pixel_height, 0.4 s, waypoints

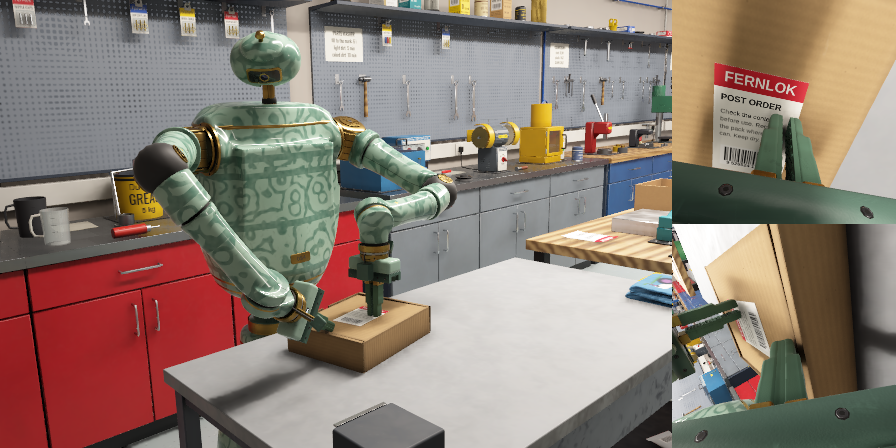R -34 447 1194, 52 56 64, -35 83 -44, 0. L 70 448 1281, -2 100 -6, 78 -2 -63, 5. Base. Camera 525, -1 19 98, 100 4 0

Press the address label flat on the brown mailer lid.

R326326076499500501500 L376308073500500499502 B500500500
